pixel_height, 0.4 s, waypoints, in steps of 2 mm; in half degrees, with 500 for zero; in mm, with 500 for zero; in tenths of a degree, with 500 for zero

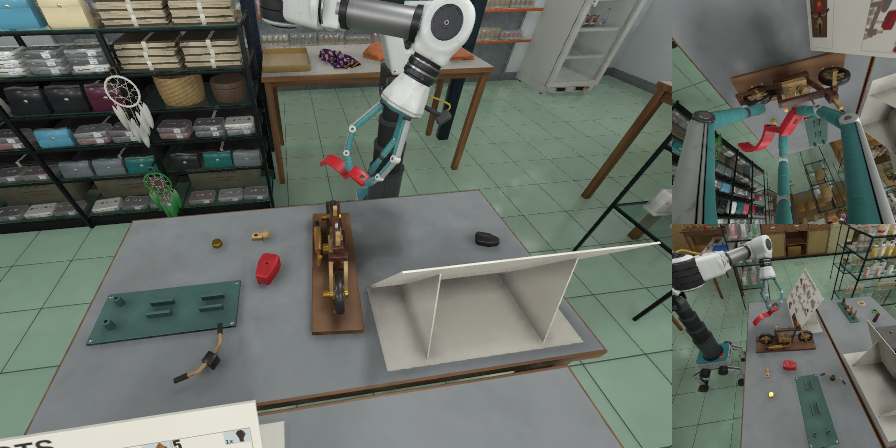R 59 365 537, -42 90 -11, -56 -35 -75, 50, tips 0 -39 199, 25 12 201, -24 13 201. Base. Camera 1411, 0 69 72, 100 0 0

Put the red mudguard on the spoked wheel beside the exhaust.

R345185506462570523485t500500500i477497494m522497494 B500500500
